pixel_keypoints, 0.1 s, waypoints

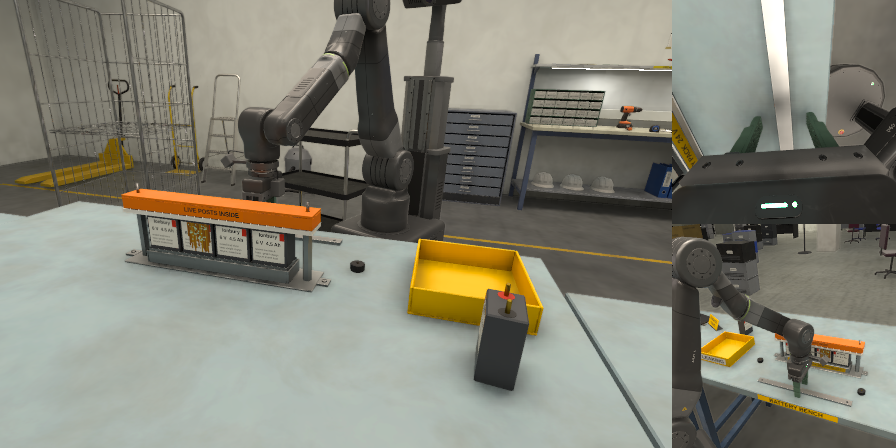R -163 6 871, -3 94 34, 25 -32 91, 64. Base. Camera 321, 3 -94 -33

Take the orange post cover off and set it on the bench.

R426372465418461465435448468 B500501500
